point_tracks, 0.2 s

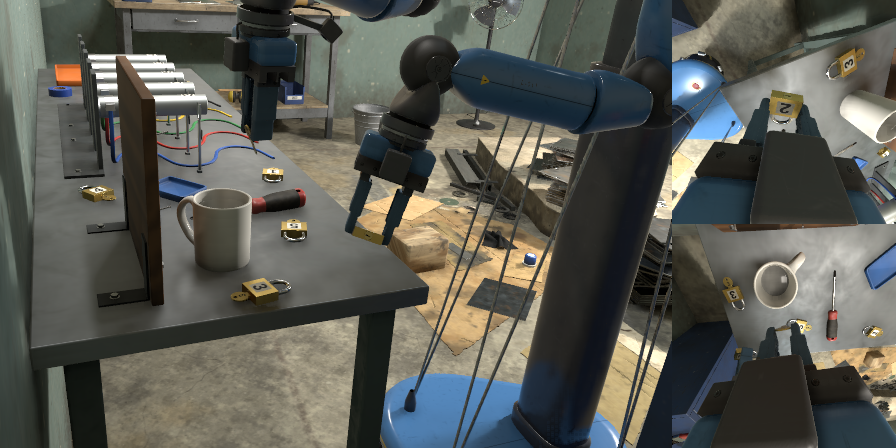R -105 -129 830, -13 89 45, -50 -45 74, 21. L 44 6 837, -33 91 26, -94 -33 -4, 39. Camera 408, 7 -92 -39
0: (263.0, 34.1, 0.776)
1: (262.3, 131.3, 0.815)
2: (249.7, 121.2, 0.845)
10: (399.7, 143.2, 0.805)
11: (347.2, 220.2, 0.835)
12: (388.9, 234.7, 0.838)

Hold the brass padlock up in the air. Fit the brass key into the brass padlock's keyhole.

0: (281.3, 39.0, 0.756)
1: (281.7, 135.0, 0.807)
2: (274.6, 129.8, 0.821)
10: (410.0, 138.4, 0.809)
11: (358.5, 215.4, 0.837)
12: (392.6, 229.6, 0.832)
